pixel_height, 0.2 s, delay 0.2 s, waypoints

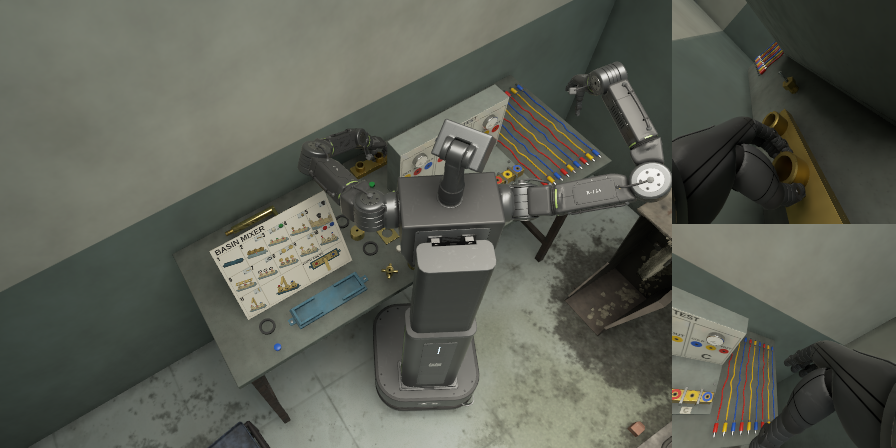R 615 1204 1135, 0 100 0, -2 0 100, 81, tips 13 -10 103, 18 89 104, 3 90 105, -11 90 102, -24 88 86. L 38 1649 1313, 0 100 0, -81 0 -58, 30, tips 13 -17 104, 20 -59 105, 5 -60 106, -8 -34 49, -18 -33 44. Base. Camera 1692, -7 85 52, 100 8 0

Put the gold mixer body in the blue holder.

R572099488500500500500 L374157042500500501486t501476493i498511497m500513495r499498498l500499499 B500500500
